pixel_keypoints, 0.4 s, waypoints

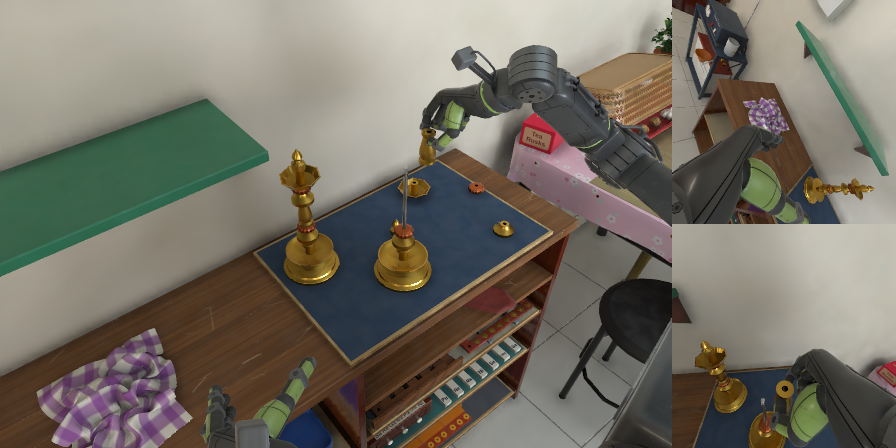R 159 -144 915, -47 72 51, -18 -64 75, 8, tips 19 30 107, 18 61 108, 7 45 63, -10 42 56, -22 42 51. L -83 177 577, 8 -47 88, 88 -38 -28, 96, tips 15 12 123, 21 -106 124, 4 -106 125, -13 -107 122, -28 -104 102. Base. Camera 841, -6 -75 -66

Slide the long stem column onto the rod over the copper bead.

R606297493569387502566378495t500516490i504483490m500500500r500500500l501499500 L396871500 B500500500
